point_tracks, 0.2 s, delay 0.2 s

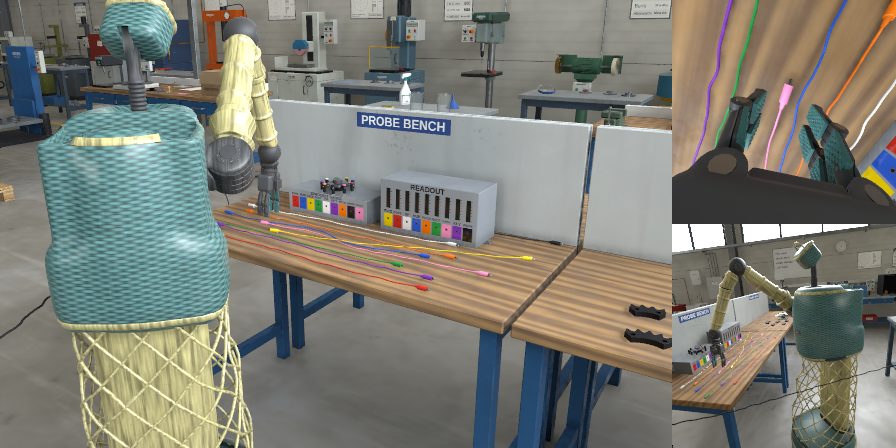R -263 -56 2405, -5 93 36, 48 -29 83, 55. Base. Camera 774, -2 -95 -32
0: (268.0, 179.1, 2.362)
1: (262.0, 211.3, 2.374)
2: (273.0, 206.1, 2.436)
base: (0.000, 0.000, 0.000)

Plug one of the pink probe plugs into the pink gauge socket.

0: (269.4, 189.9, 2.371)
1: (266.0, 220.5, 2.398)
2: (271.9, 217.8, 2.429)
